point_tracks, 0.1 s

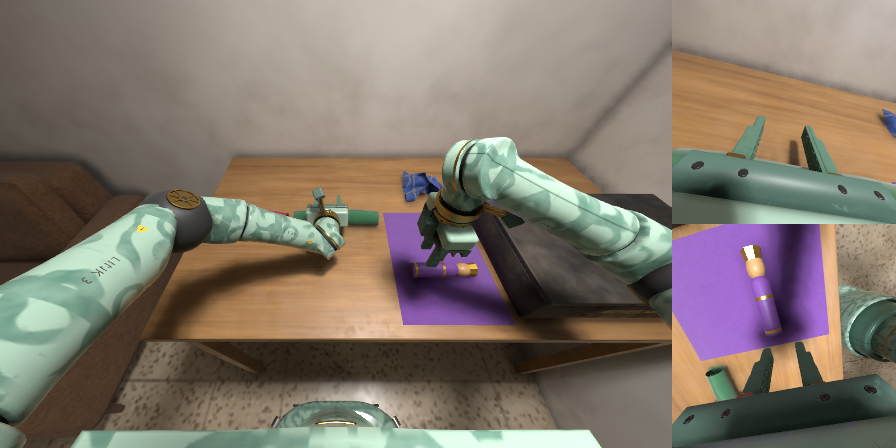R 194 60 463, 1 64 76, 0 76 -64, 32. L -23 -76 698, 0 -54 84, 100 0 0, 52. Base. Head 0 50. Camera 527, 0 -64 -77
0: (451.8, 212.5, 0.371)
1: (425.7, 241.8, 0.479)
2: (432.5, 263.0, 0.446)
10: (326.2, 218.9, 0.597)
11: (339.0, 198.8, 0.698)
12: (316.0, 198.7, 0.698)
base: (0.000, 0.000, 0.000)
head: (-0.001, 0.872)

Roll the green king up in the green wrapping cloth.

0: (451.8, 212.5, 0.370)
1: (425.7, 241.8, 0.479)
2: (432.5, 263.1, 0.446)
10: (326.2, 218.7, 0.589)
11: (339.1, 198.2, 0.690)
12: (315.8, 198.1, 0.690)
head: (-0.004, 0.872)
